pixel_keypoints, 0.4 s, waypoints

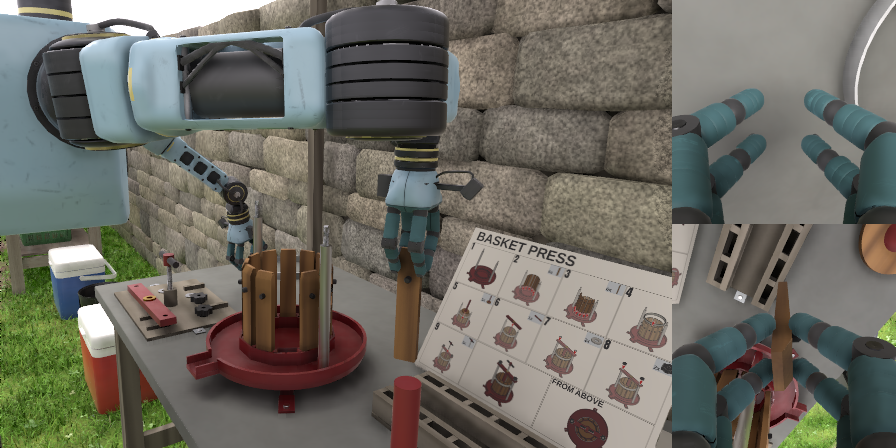R 106 55 718, -2 98 21, -45 18 -87, 8, tips 19 -13 131, 19 11 131, -19 12 131, -19 -12 131. L -241 111 1411, 14 90 41, 63 -40 67, 26, tips 19 21 131, 19 -21 131, -19 -21 131, -19 21 131. Base. Camera 493, 3 -97 -22

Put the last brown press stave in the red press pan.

R470400608470513596468517605t500502500i500496498m500495498r500505498 L404500500421551502406564498t500499500i500500500m500500500r500500500 B500500500
